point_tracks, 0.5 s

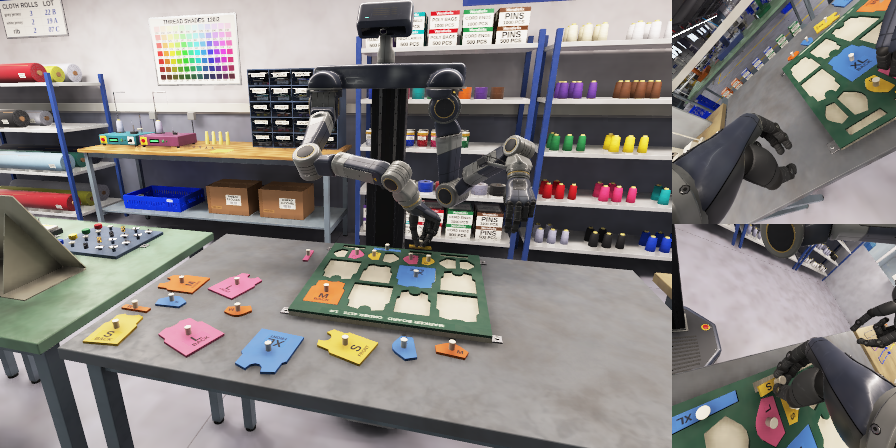R 258 54 1226, -2 96 27, 90 -10 42, 3, tips 15 35 125, 24 55 125, 6 52 126, -10 42 58, -21 41 53. L 502 7 1168, 1 94 33, 26 -32 91, 21, tips 15 -28 125, 23 -65 125, 6 -65 125, -10 -41 66, -21 -39 60. Base. Camera 513, -1 -94 -33
0: (423.0, 202.2, 1.194)
1: (416.7, 241.2, 1.222)
2: (422.9, 240.3, 1.231)
3: (0.015, 0.035, 0.125)
4: (0.024, 0.055, 0.125)
5: (0.006, 0.052, 0.126)
6: (-0.010, 0.042, 0.058)
7: (-0.021, 0.041, 0.053)
10: (514.1, 184.9, 1.128)
11: (507.6, 223.0, 1.187)
12: (509.5, 227.7, 1.149)
13: (0.015, -0.028, 0.125)
14: (0.023, -0.065, 0.125)
15: (0.006, -0.065, 0.125)
16: (-0.010, -0.041, 0.066)
17: (-0.021, -0.039, 0.060)
base: (0.000, 0.000, 0.000)

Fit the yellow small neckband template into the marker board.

0: (423.4, 204.9, 1.203)
1: (416.5, 243.6, 1.228)
2: (422.0, 243.1, 1.236)
3: (0.016, 0.042, 0.123)
4: (0.023, 0.051, 0.124)
5: (0.006, 0.049, 0.124)
6: (-0.010, 0.042, 0.059)
7: (-0.021, 0.041, 0.054)
10: (514.1, 184.9, 1.128)
11: (507.6, 223.1, 1.186)
12: (509.5, 227.7, 1.149)
13: (0.015, -0.029, 0.124)
14: (0.023, -0.064, 0.125)
15: (0.006, -0.064, 0.125)
17: (-0.021, -0.039, 0.059)
